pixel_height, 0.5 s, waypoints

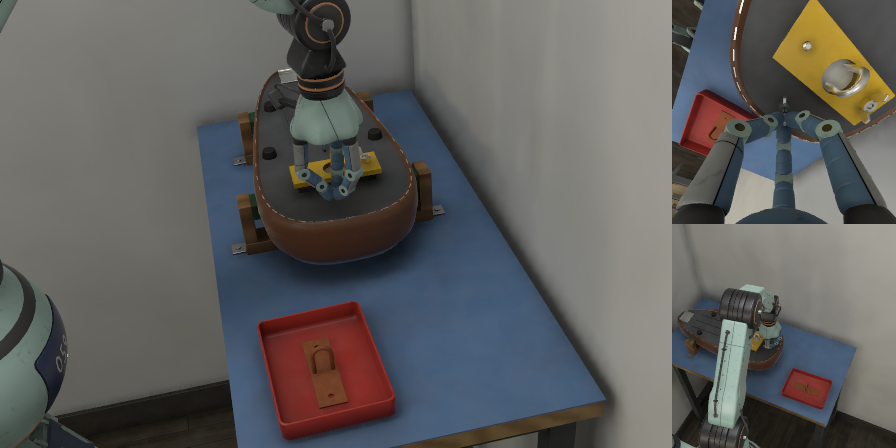R -61 622 981, 1 100 0, 95 -1 32, 0, tips 0 -8 146, 7 5 147, -6 3 145. Base. Camera 767, -5 57 82, 100 10 0

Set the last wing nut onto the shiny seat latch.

R323151195499438500501t500509495i489492493m510495494 B500500500
